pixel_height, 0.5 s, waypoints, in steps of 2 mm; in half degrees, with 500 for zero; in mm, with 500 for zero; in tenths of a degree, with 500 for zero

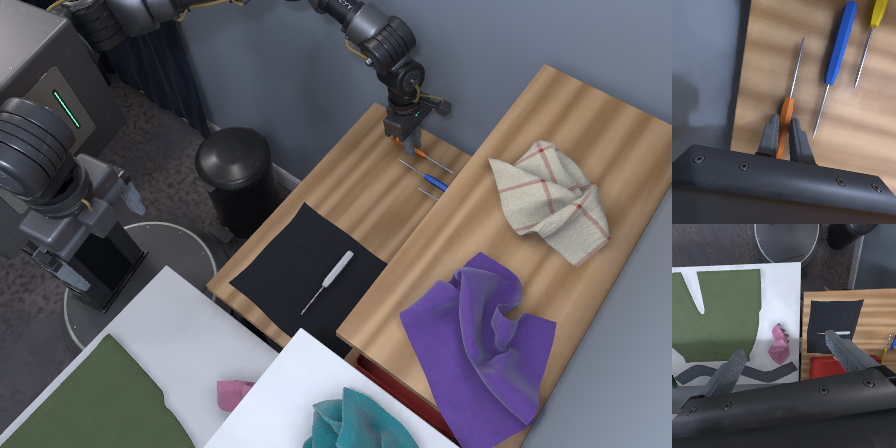R -313 635 313, 0 100 0, 45 0 90, 110. L 147 1026 739, 20 97 -16, -62 0 -78, 15. Base. Camera 1842, -2 88 47, 100 3 0

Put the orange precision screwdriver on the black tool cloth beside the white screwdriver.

R107242604 L412143420499500500497 B500500500
